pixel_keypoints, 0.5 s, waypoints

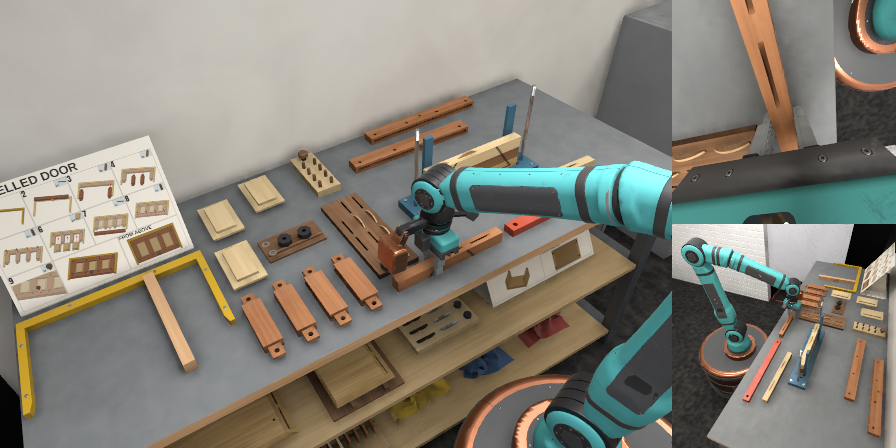R 226 95 1221, 9 75 66, 47 55 -69, 26. Base. Camera 915, -8 -75 -66

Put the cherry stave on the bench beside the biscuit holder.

R598503501588549505604573497 B500501500
